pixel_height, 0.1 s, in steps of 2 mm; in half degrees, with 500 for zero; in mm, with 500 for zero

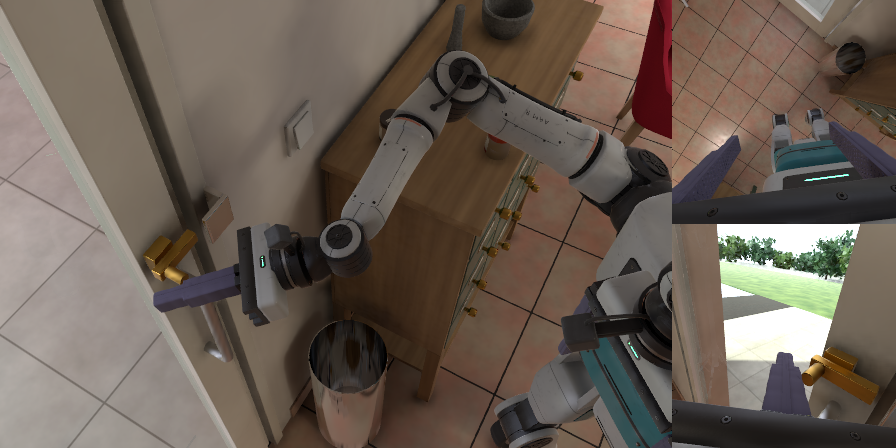R -250 747 407, -96 25 -15, -15 2 99, 0. L 268 657 229, 0 100 0, -25 0 97, 128. Camera 1946, -2 81 58, 100 2 0

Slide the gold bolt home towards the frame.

R173290598500500500500 L602402644
